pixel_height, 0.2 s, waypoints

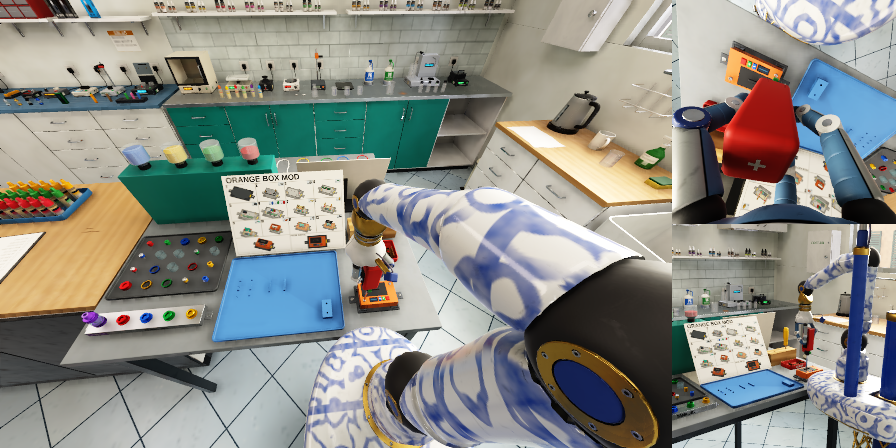R 67 518 306, 0 100 -1, -100 0 2, 25, tips 0 -47 145, 9 3 146, 0 5 145. Base. Camera 717, 0 73 68, 100 0 0

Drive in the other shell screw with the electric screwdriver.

R363269210500507500516t500543484i456476450m535474452 B500500500
